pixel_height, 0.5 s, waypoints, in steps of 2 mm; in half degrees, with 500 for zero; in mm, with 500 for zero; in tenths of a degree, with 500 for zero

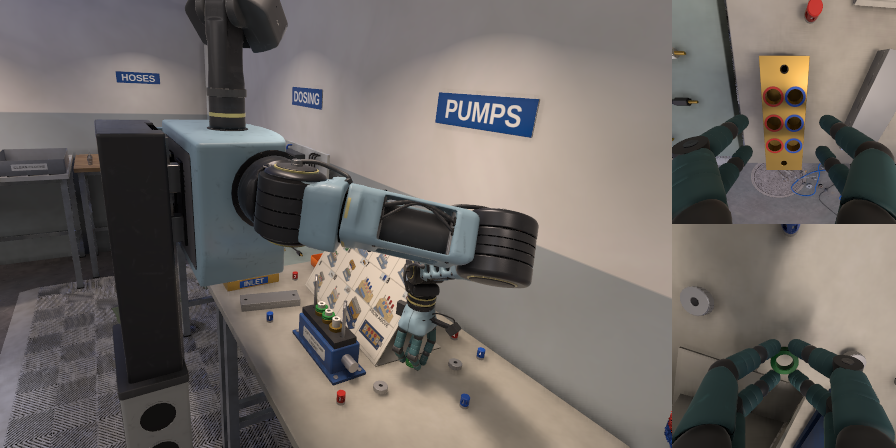R 201 566 763, 0 100 0, -65 0 -76, 6, tips 19 -11 130, 19 12 130, -19 12 130, -19 -12 130. L -234 516 1166, 0 100 0, 49 0 -87, 70, tips 19 43 131, 19 -43 131, -19 -42 131, -19 43 131. Base. Camera 1410, 2 32 95, 100 -5 0

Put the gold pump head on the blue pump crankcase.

R412357422500500500498t500500500i500498499m500499500r500501500 L250262434500500500501t500500500i500500501m500500500r500500500 B500500500
